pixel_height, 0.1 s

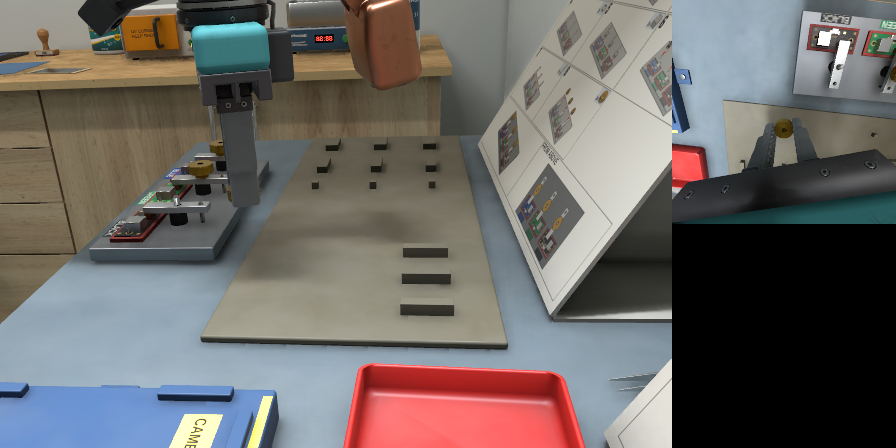R -81 156 465, 0 100 0, -23 1 97, 24. Camera 230, -2 38 92, 100 5 0

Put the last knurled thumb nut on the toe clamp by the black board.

R223177074500435500495
